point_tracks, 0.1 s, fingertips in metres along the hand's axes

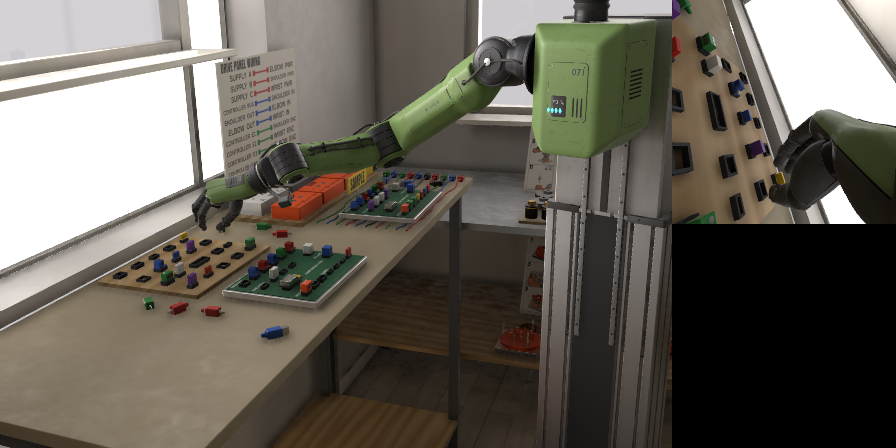R -266 0 1650, -39 69 61, -91 -18 -38, 20, tips 15 29 125, 24 64 126, 6 65 126, -10 40 66. Base. Camera 545, -4 -95 -30
0: (228.2, 182.9, 1.577)
1: (220.3, 224.8, 1.658)
2: (202.1, 221.5, 1.643)
3 thumb: (0.015, 0.029, 0.125)
4 index: (0.024, 0.064, 0.126)
5 middle: (0.006, 0.065, 0.126)
6 ring: (-0.010, 0.040, 0.066)
base: (0.000, 0.000, 0.000)

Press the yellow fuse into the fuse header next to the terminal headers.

0: (211.4, 177.2, 1.586)
1: (212.1, 222.0, 1.664)
2: (193.3, 218.2, 1.658)
3 thumb: (0.014, 0.030, 0.125)
6 ring: (-0.010, 0.041, 0.065)
